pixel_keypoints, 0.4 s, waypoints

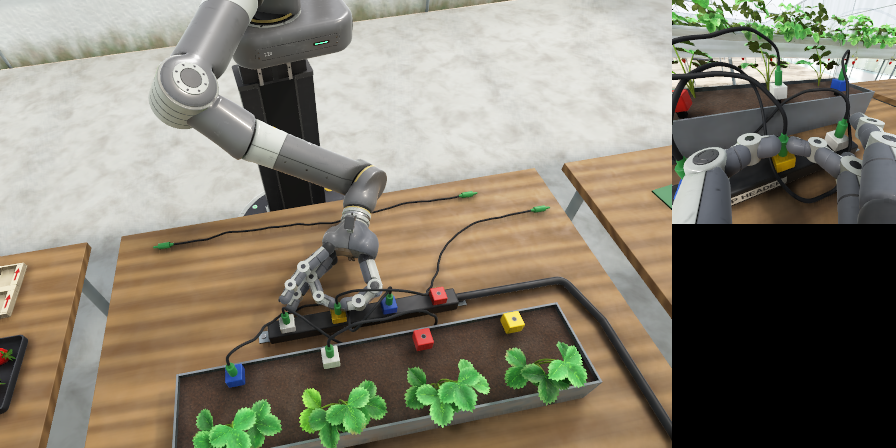R 3 157 815, -20 89 -42, -97 -14 18, 5, tips 0 -16 158, 30 94 176, 0 13 161, -30 94 176. Base. Camera 1621, -5 -63 -78

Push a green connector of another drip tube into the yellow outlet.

R511536502510625500490620503t500492501i500526485m500509499r500526485 B500500500
